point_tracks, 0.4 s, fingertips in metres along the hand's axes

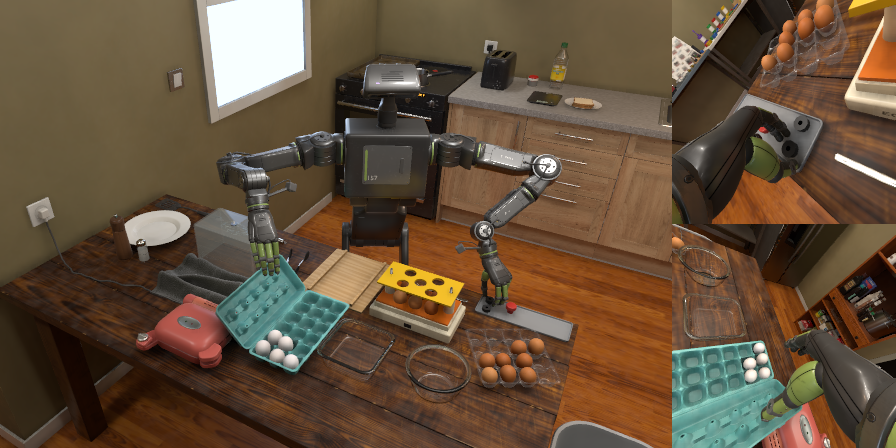R -182 96 1488, 0 86 52, 29 49 -82, 96, tips 15 -12 123, 21 106 124, 4 106 125, -13 107 122, -28 104 102. L 510 243 1757, -1 85 52, -46 -46 76, 37, tips 15 -21 124, 23 -73 125, 7 -73 125, -10 -40 66, -21 -39 60. Base. Camera 1910, 1 -86 -52
0: (266.9, 220.6, 1.426)
1: (266.1, 246.5, 1.536)
2: (274.0, 269.2, 1.441)
3 thumb: (0.015, -0.012, 0.123)
4 index: (0.021, 0.106, 0.124)
5 middle: (0.004, 0.106, 0.125)
6 ring: (-0.013, 0.107, 0.122)
7 little: (-0.028, 0.104, 0.102)
10: (495.6, 267.1, 1.694)
11: (483.9, 291.7, 1.778)
12: (495.7, 301.6, 1.735)
13 thumb: (0.015, -0.021, 0.124)
14 index: (0.023, -0.073, 0.125)
15 middle: (0.007, -0.073, 0.125)
16 ring: (-0.010, -0.040, 0.066)
17 little: (-0.021, -0.039, 0.060)
base: (0.000, 0.000, 0.000)

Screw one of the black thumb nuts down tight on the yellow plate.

0: (266.9, 220.5, 1.426)
1: (266.1, 246.4, 1.536)
2: (274.0, 269.1, 1.441)
10: (495.2, 268.3, 1.697)
11: (483.4, 292.9, 1.781)
12: (495.3, 302.9, 1.737)
13 thumb: (0.015, -0.021, 0.125)
15 middle: (0.006, -0.073, 0.125)
